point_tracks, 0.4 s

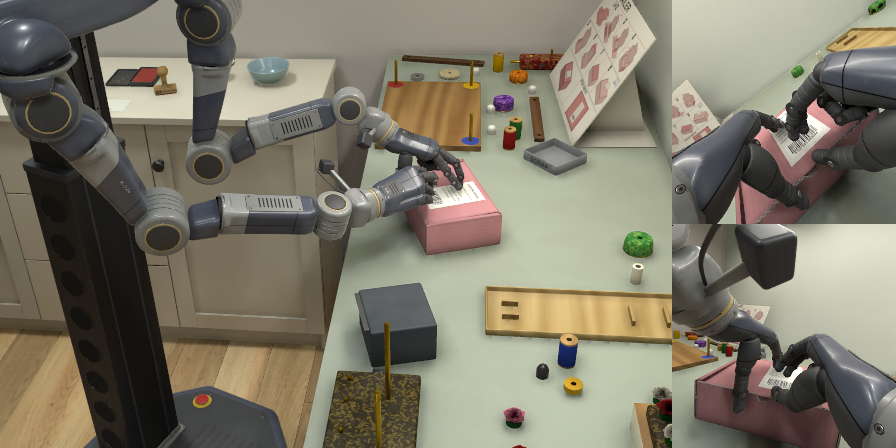R 163 -68 1734, 45 12 89, 76 -58 -30, 20, tips 15 29 125, 24 64 125, 6 64 125, -10 40 66, -21 39 60. L 191 -71 1786, 28 85 44, -96 19 22, 96, tips 15 12 123, 24 -106 124, 6 -108 125, -10 -40 66, -22 -39 60. Base. Camera 978, -4 -84 -54
0: (393.7, 178.5, 1.627)
1: (409.5, 194.6, 1.740)
2: (425.3, 182.6, 1.728)
3: (0.015, 0.029, 0.125)
4: (0.024, 0.064, 0.125)
5: (0.006, 0.064, 0.125)
6: (-0.010, 0.040, 0.066)
7: (-0.021, 0.039, 0.060)
10: (414.8, 135.0, 1.733)
11: (401.0, 193.6, 1.799)
12: (456.8, 182.1, 1.773)
13: (0.015, 0.012, 0.123)
14: (0.024, -0.106, 0.124)
15: (0.006, -0.108, 0.125)
16: (-0.010, -0.040, 0.066)
17: (-0.022, -0.039, 0.060)
base: (0.000, 0.000, 0.000)

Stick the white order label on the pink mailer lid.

0: (393.6, 176.3, 1.606)
1: (407.9, 195.2, 1.719)
2: (424.5, 182.8, 1.708)
3: (0.015, 0.027, 0.125)
4: (0.024, 0.066, 0.125)
5: (0.006, 0.066, 0.125)
7: (-0.021, 0.039, 0.059)
10: (414.6, 130.9, 1.728)
11: (398.7, 189.5, 1.794)
12: (455.0, 179.5, 1.770)
13: (0.016, 0.012, 0.122)
14: (0.023, -0.106, 0.125)
15: (0.006, -0.101, 0.127)
17: (-0.021, -0.039, 0.060)
